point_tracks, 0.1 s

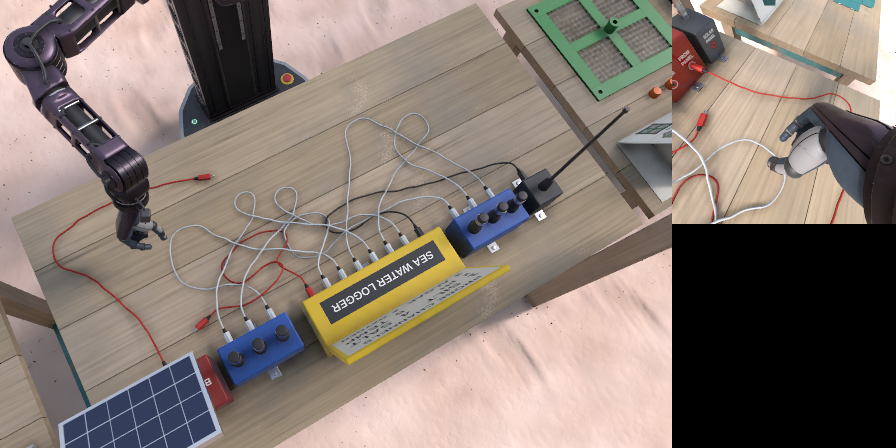R -369 33 1142, 46 41 79, -84 50 22, 15, tips 13 20 104, 13 59 105, 6 36 62, -8 33 55, -18 33 50. Base. Camera 1231, 6 -31 -95
0: (108.0, 214.1, 1.047)
1: (160.2, 235.0, 1.138)
2: (147.2, 243.4, 1.145)
3: (0.013, 0.020, 0.104)
4: (0.013, 0.059, 0.105)
5: (0.006, 0.036, 0.062)
6: (-0.008, 0.033, 0.055)
7: (-0.018, 0.033, 0.050)
base: (0.000, 0.000, 0.000)

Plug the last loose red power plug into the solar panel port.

0: (109.0, 212.9, 1.049)
1: (161.1, 232.7, 1.141)
2: (148.2, 241.7, 1.148)
4: (0.013, 0.058, 0.105)
5: (0.005, 0.036, 0.062)
6: (-0.009, 0.033, 0.055)
7: (-0.018, 0.033, 0.049)
